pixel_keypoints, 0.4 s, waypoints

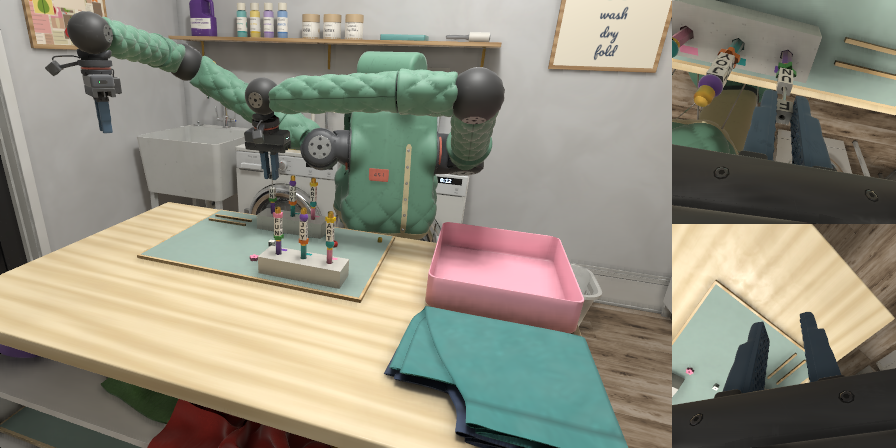R -557 -235 1037, -3 93 36, -60 -31 74, 28. L -175 -134 1160, 2 87 50, -95 -14 29, 14. Camera 1322, 3 -93 -36

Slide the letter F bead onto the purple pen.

R262276500 L430375508431438506439440508
